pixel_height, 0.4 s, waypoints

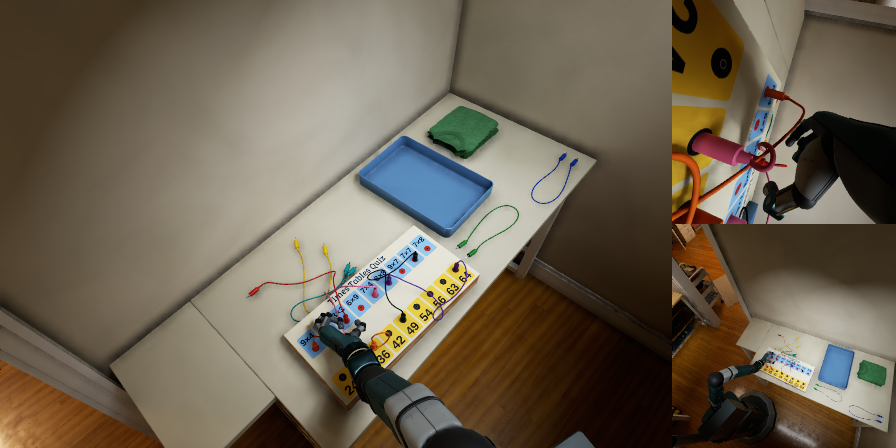R -62 997 470, 20 50 84, -96 -7 27, 39, tips 15 9 115, 15 85 116, 7 43 74. Base. Camera 1098, -6 79 61, 100 8 0

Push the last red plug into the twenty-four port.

R338313163500498500501t500500500i500500500m500500500 B500500500
